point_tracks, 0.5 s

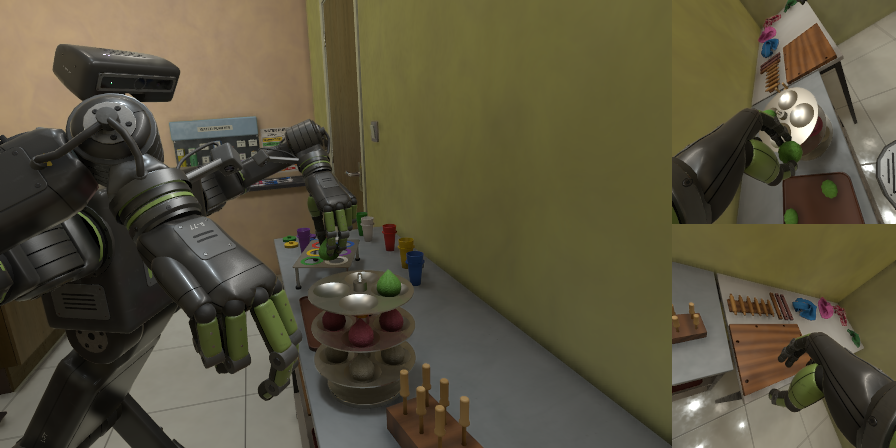R -76 125 364, 7 96 26, 84 9 -54, 43, tips 15 17 125, 24 76 125, 6 76 125, -10 40 66, -22 39 59. L -14 40 801, 7 96 26, -47 -20 86, 29, tips 15 -24 124, 24 -69 126, 6 -68 125, -10 -40 63, -21 -39 57. Base. Camera 479, -7 -97 -25
0: (228.5, 234.4, 0.333)
1: (221.8, 357.1, 0.382)
2: (274.6, 377.2, 0.347)
3: (0.015, 0.017, 0.125)
4: (0.024, 0.076, 0.125)
5: (0.006, 0.076, 0.125)
6: (-0.010, 0.040, 0.066)
7: (-0.022, 0.039, 0.059)
10: (322.9, 181.5, 0.770)
11: (322.1, 240.7, 0.822)
12: (334.0, 246.9, 0.780)
13: (0.015, -0.024, 0.124)
14: (0.024, -0.069, 0.126)
15: (0.006, -0.068, 0.125)
16: (-0.010, -0.040, 0.063)
17: (-0.021, -0.039, 0.057)
base: (0.000, 0.000, 0.000)

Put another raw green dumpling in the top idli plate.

0: (227.6, 235.2, 0.332)
1: (221.0, 358.0, 0.380)
2: (274.1, 378.3, 0.346)
3: (0.015, 0.018, 0.125)
5: (0.006, 0.075, 0.125)
7: (-0.021, 0.039, 0.059)
10: (322.7, 195.0, 0.686)
11: (320.5, 260.9, 0.734)
12: (336.0, 267.3, 0.699)
13: (0.015, -0.027, 0.124)
14: (0.024, -0.067, 0.125)
15: (0.006, -0.066, 0.124)
